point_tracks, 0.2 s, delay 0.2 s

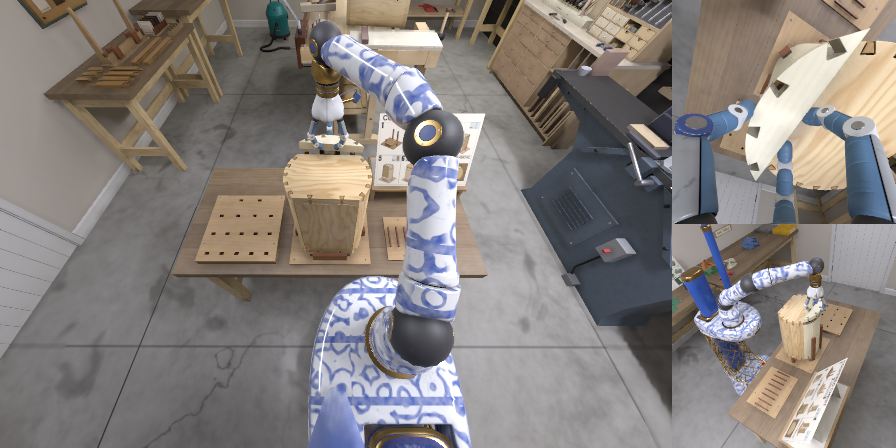R -22 -255 696, 0 54 84, -3 84 -54, 50, tips 0 -41 147, 24 16 145, -24 15 145. Base. Head 0 58. Camera 860, 0 -53 -85
0: (326.8, 102.8, 0.595)
1: (328.4, 134.1, 0.715)
2: (327.3, 148.5, 0.677)
3: (0.000, -0.041, 0.147)
4: (0.024, 0.016, 0.145)
5: (-0.024, 0.015, 0.145)
base: (0.000, 0.000, 0.000)
head: (0.001, 1.013)

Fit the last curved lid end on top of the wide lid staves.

0: (324.8, 104.1, 0.594)
1: (327.4, 136.1, 0.710)
2: (326.6, 147.7, 0.682)
3: (0.000, -0.025, 0.143)
4: (0.024, 0.006, 0.143)
5: (-0.025, 0.006, 0.143)
